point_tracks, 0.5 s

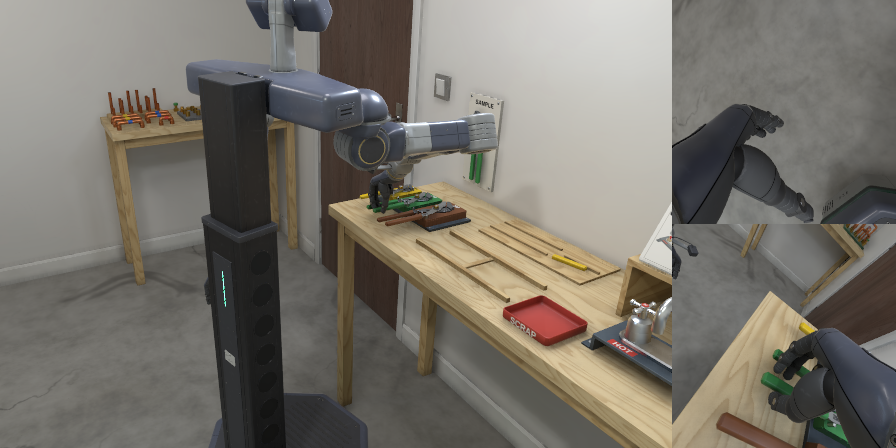R 138 -54 1854, -1 91 41, -47 -36 80, 22, tips 15 28 125, 24 65 126, 6 65 126, -10 41 64, -22 39 59. L -389 284 2087, 25 97 -1, 49 -14 -86, 96, tips 15 12 123, 21 -106 124, 4 -106 125, -13 -107 122, -28 -104 102. Base. Camera 1612, 0 -91 -41
0: (380.2, 169.8, 1.805)
1: (382.4, 208.3, 1.837)
2: (375.2, 203.7, 1.871)
3: (0.015, 0.028, 0.125)
4: (0.024, 0.065, 0.126)
5: (0.006, 0.065, 0.126)
6: (-0.010, 0.041, 0.064)
7: (-0.022, 0.039, 0.059)
10: (216.8, 270.2, 2.088)
11: (230.8, 302.6, 2.037)
12: (220.2, 303.2, 2.137)
13: (0.015, 0.012, 0.123)
14: (0.021, -0.106, 0.124)
15: (0.004, -0.106, 0.125)
16: (-0.013, -0.107, 0.122)
17: (-0.028, -0.104, 0.102)
base: (0.000, 0.000, 0.000)

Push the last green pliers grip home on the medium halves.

0: (368.3, 173.1, 1.781)
1: (369.9, 211.2, 1.819)
2: (364.9, 208.0, 1.842)
3: (0.015, 0.035, 0.125)
4: (0.024, 0.057, 0.126)
5: (0.006, 0.058, 0.126)
6: (-0.010, 0.040, 0.066)
7: (-0.021, 0.039, 0.060)
10: (216.7, 270.2, 2.088)
11: (230.7, 302.6, 2.037)
12: (220.1, 303.2, 2.137)
